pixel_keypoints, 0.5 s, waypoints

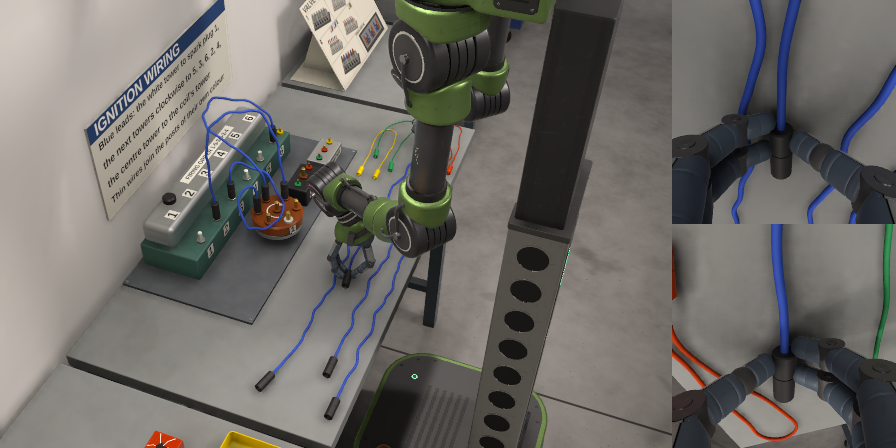R 261 -225 2308, 6 60 80, -83 -41 37, 11, tips 0 -14 144, 12 14 146, -12 13 146. L 31 110 1949, -9 82 56, 96 22 -16, 10, tips 0 12 143, 12 -15 146, -12 -15 146. Base. Camera 1420, 0 -73 -68

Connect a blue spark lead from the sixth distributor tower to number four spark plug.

R595324495596373496590368494t500525487i500477489m500476488 L518498495516564496508560495t500478488i500523489m500522489 B500500500
